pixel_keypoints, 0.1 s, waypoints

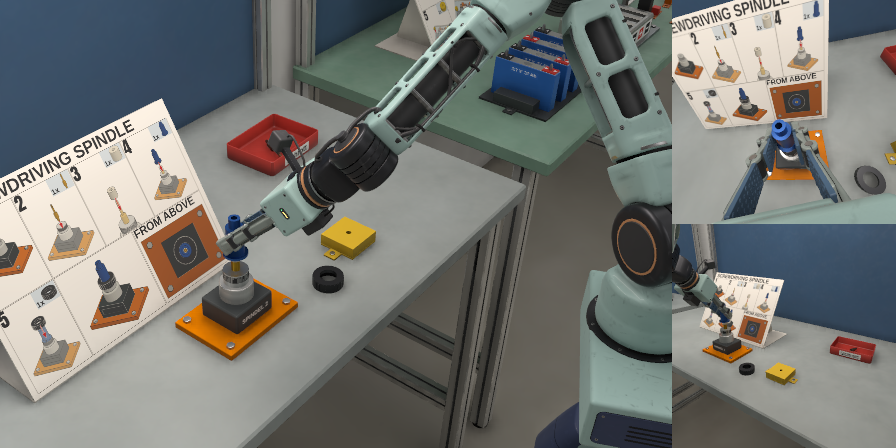R -147 18 1347, -66 37 66, 45 -51 73, 26. Camera 977, 3 -81 -59

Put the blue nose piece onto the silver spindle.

R451497514398546520405535506
